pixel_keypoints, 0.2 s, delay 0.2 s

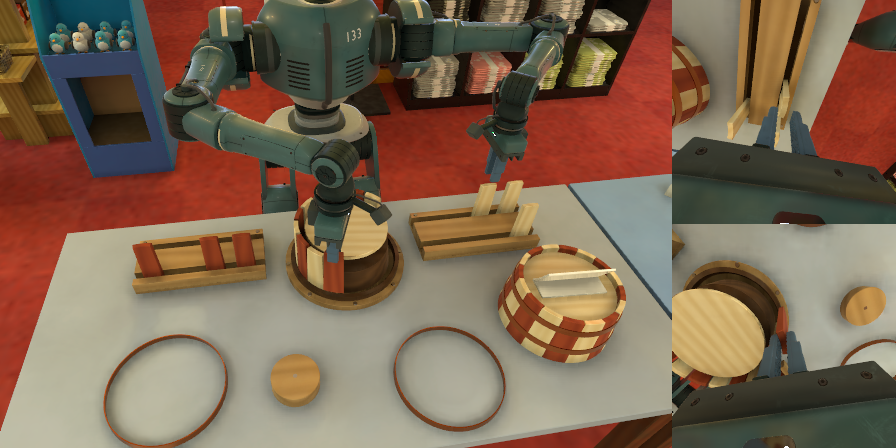R -3 54 888, -1 71 70, -20 69 -70, 10. L 358 -117 1082, -1 71 70, -16 -69 70, 19. Base. Camera 830, 1 -71 -70

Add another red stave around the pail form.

R498475506498538501496551509 L669355500651415500658430500 B500500500
